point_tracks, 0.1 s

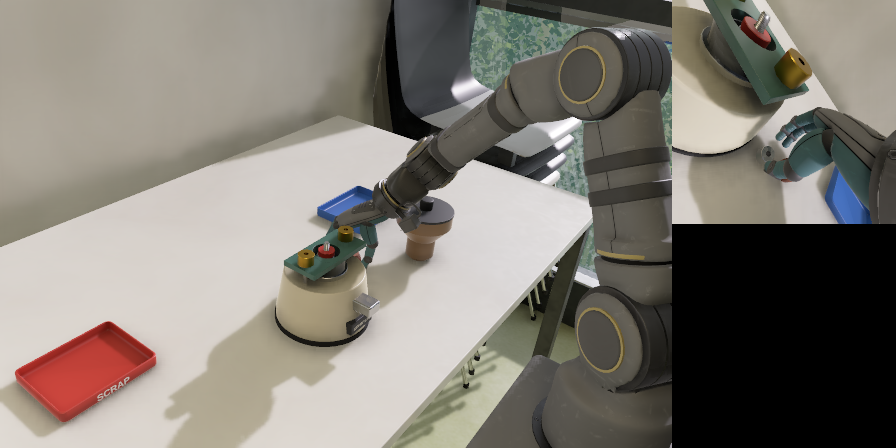R 24 58 1007, -6 87 50, -95 -20 23, 30, tips 13 18 104, 20 61 105, 5 61 105. Base. Camera 1334, 6 -86 -50
0: (355.4, 193.3, 0.947)
1: (364.6, 262.3, 1.001)
2: (334.9, 255.7, 1.013)
3: (0.013, 0.018, 0.104)
4: (0.020, 0.061, 0.105)
5: (0.005, 0.061, 0.105)
base: (0.000, 0.000, 0.000)

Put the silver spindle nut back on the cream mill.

0: (355.2, 194.4, 0.948)
1: (364.3, 263.1, 1.002)
2: (334.8, 256.7, 1.013)
3: (0.013, 0.018, 0.105)
5: (0.005, 0.060, 0.105)
